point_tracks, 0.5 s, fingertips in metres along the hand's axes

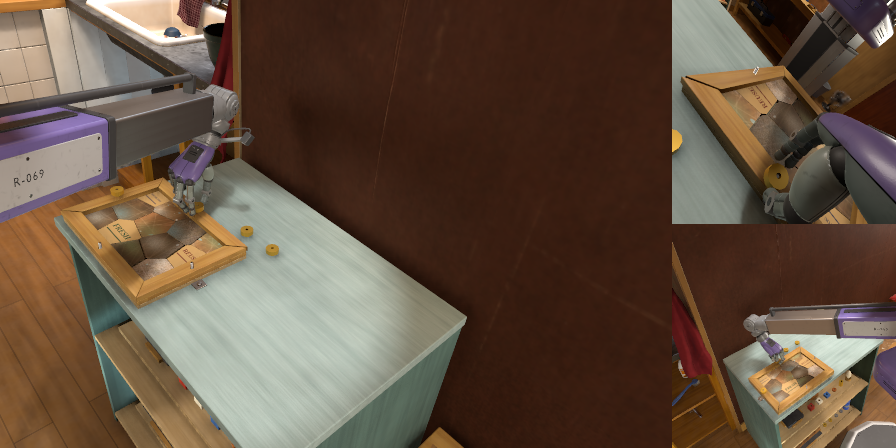R -314 -46 1152, -10 80 59, -47 48 -74, 33, tips 15 24 122, 24 72 123, 6 72 123, -9 31 78, -19 32 70. Base. Camera 719, 10 -81 -58
0: (192.2, 155.9, 1.081)
1: (203.4, 197.6, 1.171)
2: (187.4, 208.2, 1.132)
3 thumb: (0.015, 0.024, 0.122)
4 index: (0.024, 0.072, 0.123)
5 middle: (0.006, 0.072, 0.123)
6 ring: (-0.009, 0.031, 0.078)
7 little: (-0.019, 0.032, 0.070)
base: (0.000, 0.000, 0.000)

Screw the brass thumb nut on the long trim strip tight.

0: (192.4, 155.8, 1.082)
1: (202.3, 198.5, 1.168)
2: (189.1, 207.3, 1.135)
3 thumb: (0.015, 0.028, 0.122)
4 index: (0.024, 0.064, 0.123)
5 middle: (0.006, 0.068, 0.123)
6 ring: (-0.008, 0.031, 0.077)
7 little: (-0.018, 0.032, 0.071)
